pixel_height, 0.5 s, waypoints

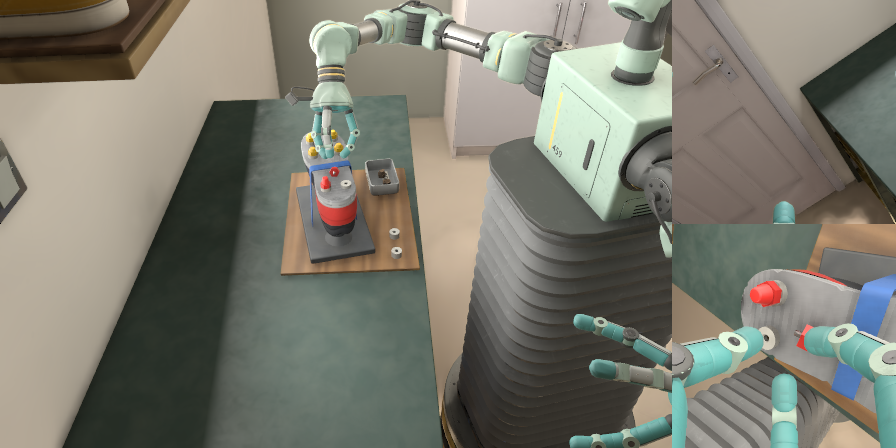R -48 675 1027, -3 81 -58, 21 58 79, 32, tips 0 -24 147, 20 12 147, -21 12 147. L 254 557 359, -96 7 27, 27 2 96, 142, tips 0 82 147, 71 -41 147, -71 -41 147. Base. Camera 927, -4 65 76, 100 6 0

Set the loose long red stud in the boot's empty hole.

R332150253460488515501t500501500i500500500m500500500 L589377370 B500500500
